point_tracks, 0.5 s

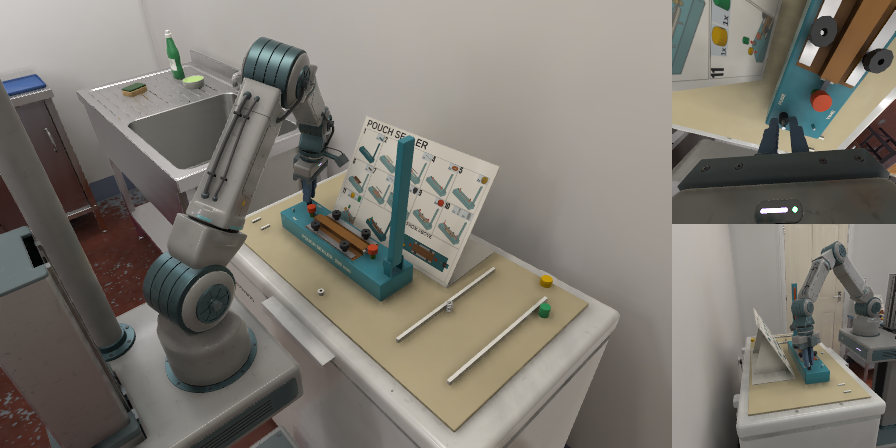R -73 -78 1267, -9 77 63, -42 55 -73, 15. Base. Camera 764, -6 -81 -58
0: (310.8, 156.2, 1.192)
1: (311.0, 191.0, 1.280)
2: (305.1, 197.4, 1.255)
base: (0.000, 0.000, 0.000)

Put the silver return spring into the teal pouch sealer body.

0: (313.8, 157.9, 1.109)
1: (317.8, 189.3, 1.210)
2: (311.4, 197.9, 1.189)
